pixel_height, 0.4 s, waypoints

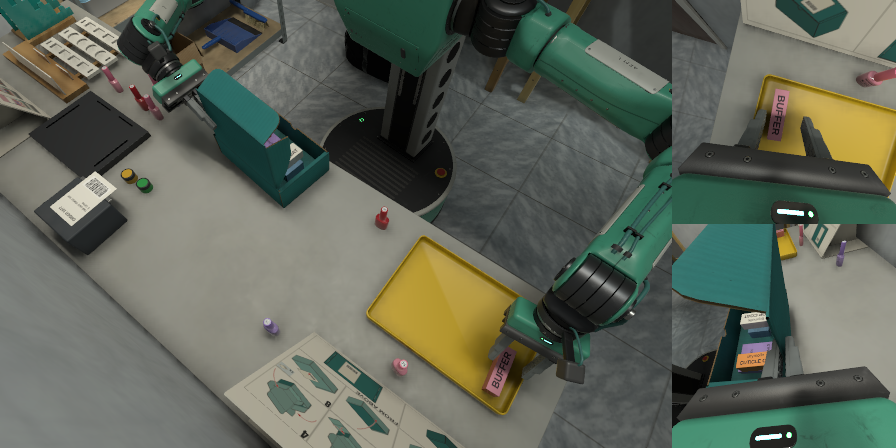R -269 619 568, 65 53 -55, -65 0 -76, 6. L 293 669 80, -20 92 -32, -85 0 53, 49. Base. Camera 752, -1 89 46, 100 1 0

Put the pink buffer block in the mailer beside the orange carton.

R213121133500500500494 L506365051500501500486 B500500500
